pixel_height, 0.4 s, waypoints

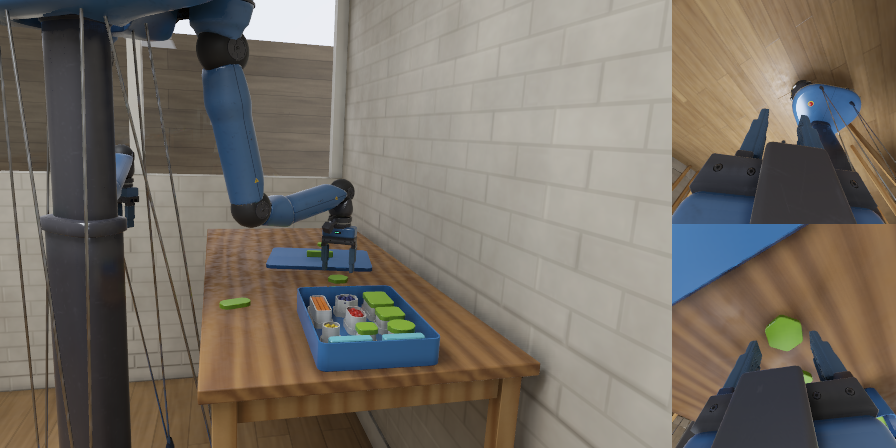R 22 390 1427, 0 100 -1, 97 0 -23, 70. L -697 326 1639, 0 100 0, 90 0 -44, 42. Base. Camera 434, 1 18 98, 100 -4 0

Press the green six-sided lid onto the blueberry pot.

R337268036501500500500 L123222108 B500500500
